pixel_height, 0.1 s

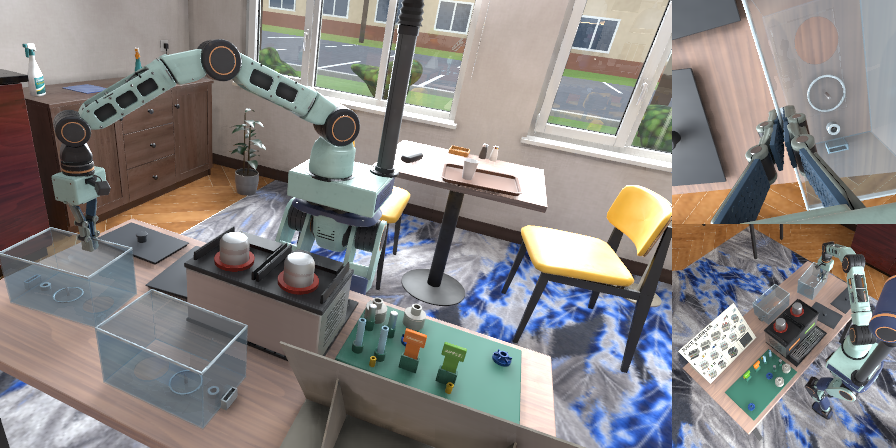R -535 571 932, 0 100 1, -26 1 -97, 2. Base. Camera 691, 5 44 90, 99 -11 0

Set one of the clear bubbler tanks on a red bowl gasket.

R088237131500500500498 B500500500
